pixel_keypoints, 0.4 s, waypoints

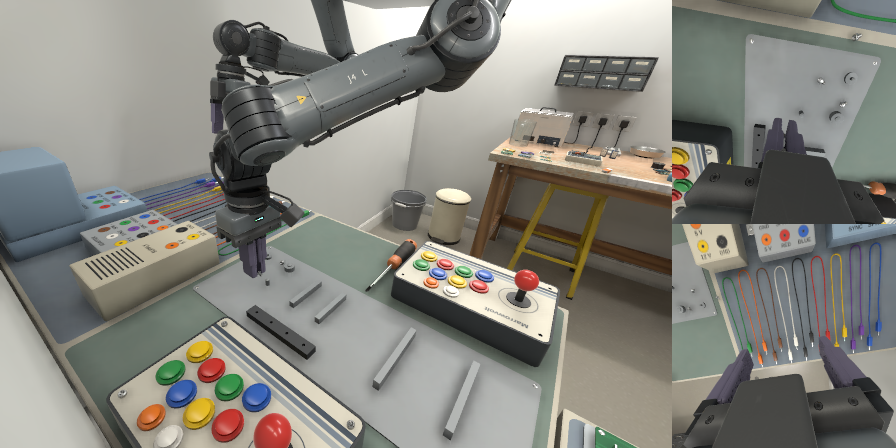R -271 -235 781, -14 93 35, -80 -32 51, 94. L -148 77 553, -5 87 49, 63 -35 70, 8. Base. Camera 400, 4 -88 -48

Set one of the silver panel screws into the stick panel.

R396286500409368500382358500 L525480475506550504500557514 B500500500
